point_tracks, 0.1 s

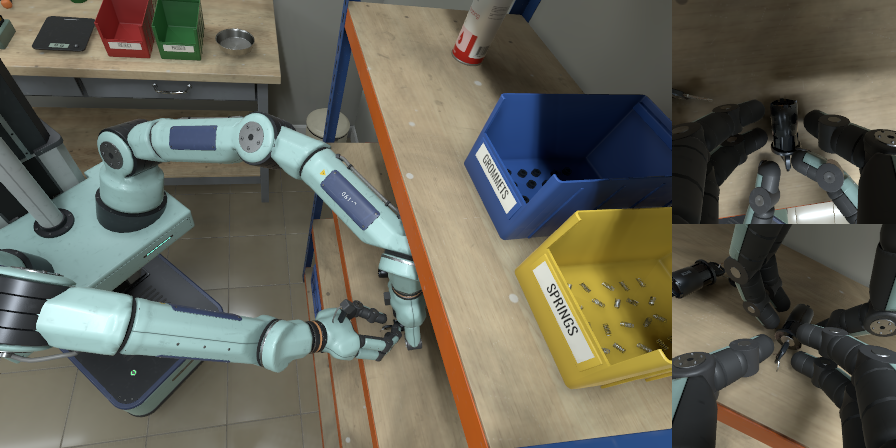R 108 228 823, 80 6 60, 45 59 -67, 18, tips 0 -21 176, 15 21 178, -15 18 178. L 158 221 827, 14 59 79, 9 79 -61, 36, tips 0 31 176, 15 -28 178, -15 -28 178. Camera 810, 14 -56 -82
0: (340.9, 331.4, 0.752)
1: (378.9, 318.6, 0.836)
2: (388.2, 332.0, 0.810)
3: (0.000, -0.021, 0.176)
4: (0.015, 0.021, 0.178)
5: (-0.015, 0.018, 0.178)
10: (406.4, 298.5, 0.732)
11: (408.5, 333.8, 0.810)
12: (403.2, 310.0, 0.844)
13: (0.000, 0.031, 0.176)
14: (0.015, -0.028, 0.178)
15: (-0.015, -0.028, 0.178)

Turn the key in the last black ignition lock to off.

0: (340.4, 330.9, 0.752)
1: (378.6, 318.4, 0.836)
2: (387.7, 331.4, 0.811)
4: (0.015, 0.020, 0.178)
5: (-0.015, 0.019, 0.178)
10: (404.5, 288.3, 0.747)
11: (408.3, 331.2, 0.808)
12: (403.3, 310.0, 0.848)
13: (0.000, 0.029, 0.177)
14: (0.015, -0.027, 0.178)
